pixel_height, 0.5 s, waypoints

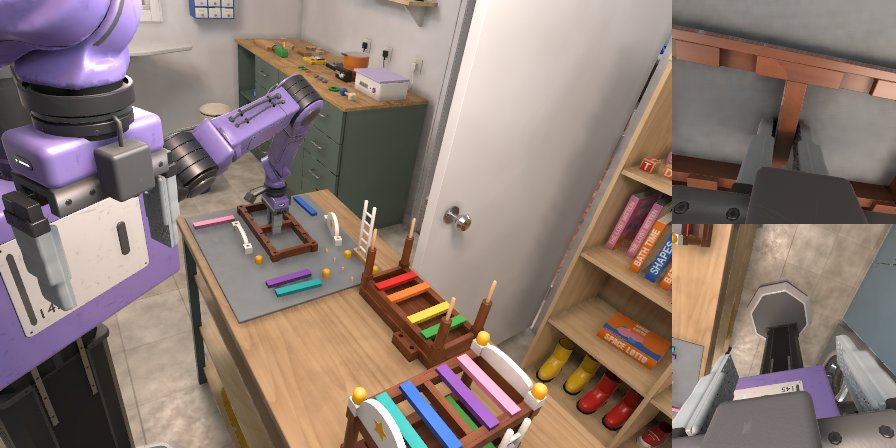R -167 249 306, 0 100 0, -50 0 -87, 94. L -118 769 1151, 0 100 0, 51 0 -86, 22. Base. Camera 793, 5 54 84, 100 -10 0

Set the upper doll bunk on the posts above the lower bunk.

R115256544 L274221045500500500485 B500500500
